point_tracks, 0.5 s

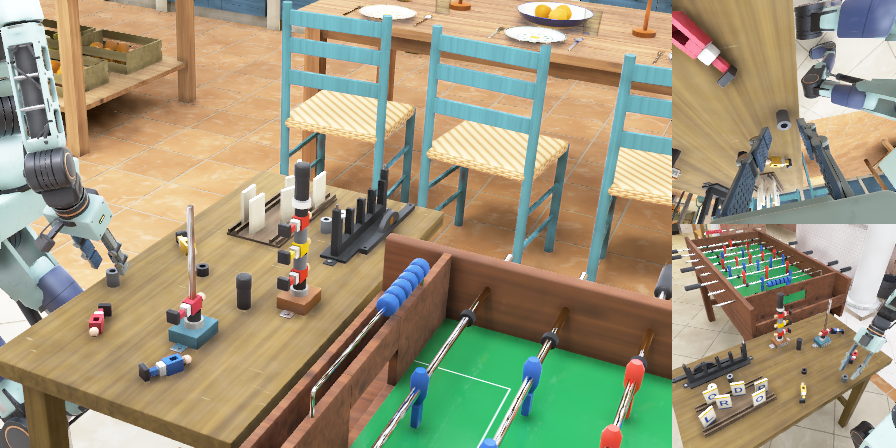R -431 70 1806, 14 57 81, -94 -18 30, 47. Base. Camera 931, 4 -90 -44
0: (83.8, 223.6, 1.709)
1: (121.8, 263.4, 1.796)
2: (91.1, 256.5, 1.816)
base: (0.000, 0.000, 0.000)

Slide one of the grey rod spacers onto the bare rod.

0: (87.7, 235.3, 1.730)
1: (125.1, 274.2, 1.816)
2: (94.8, 267.2, 1.836)
